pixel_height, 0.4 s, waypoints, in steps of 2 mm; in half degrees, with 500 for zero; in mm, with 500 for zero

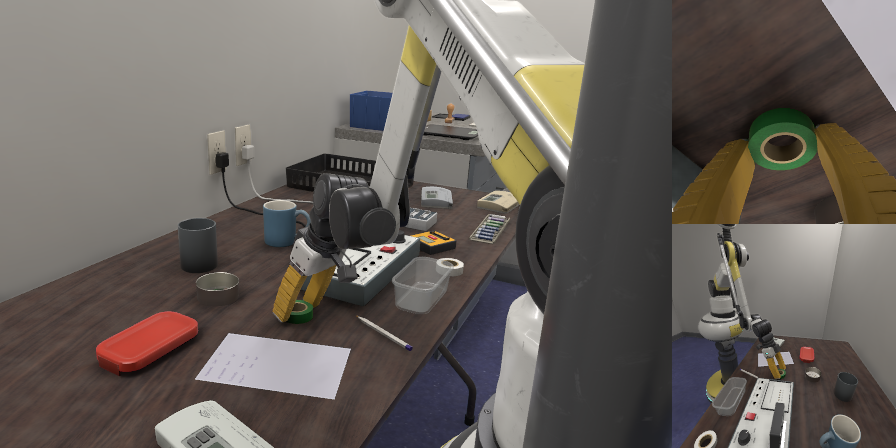R -62 505 952, -29 91 28, -68 1 -73, 55. Camera 1260, 1 33 94, 100 -2 0

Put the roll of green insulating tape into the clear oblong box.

R297285400500500500490
